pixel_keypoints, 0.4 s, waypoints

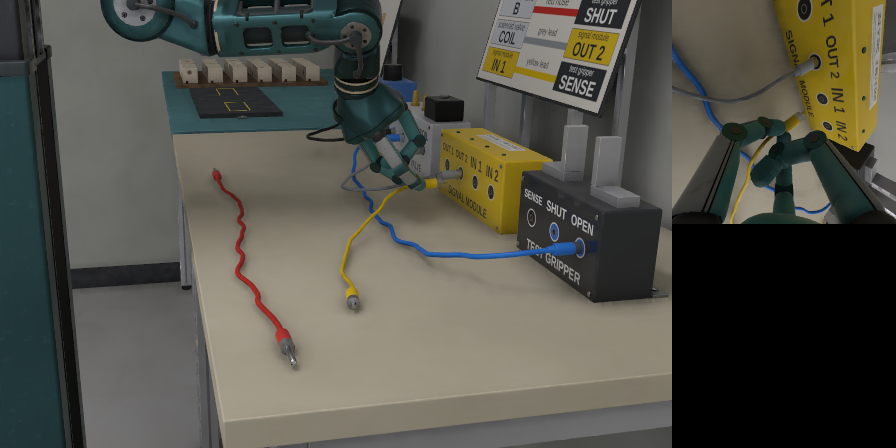R 114 -64 1127, 59 75 31, 65 -21 -73, 11, tips 0 -7 148, -19 -11 99, -11 6 150. Base. Camera 1145, 1 -96 -29

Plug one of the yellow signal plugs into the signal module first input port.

R554327508596432502607427509t500510494i500500500m510494494 B500500500
